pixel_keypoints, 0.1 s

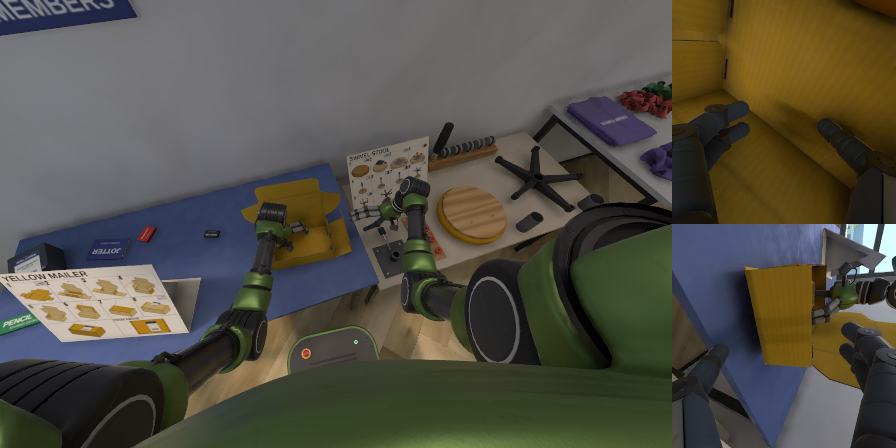R 94 -4 915, -87 37 32, -45 -35 -82, 113, tips 0 -66 146, 12 64 147, -12 65 147. L -157 53 963, 40 16 90, -74 64 21, 67, tips 0 42 144, 12 -42 145, -12 -42 144. Base. Camera 903, 0 -49 -87

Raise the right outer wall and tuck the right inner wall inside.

R545485515523511519509492510t500501500i500500500m500500500 L442515509455529506467512509t500490498i500509499m500509499 B500500500
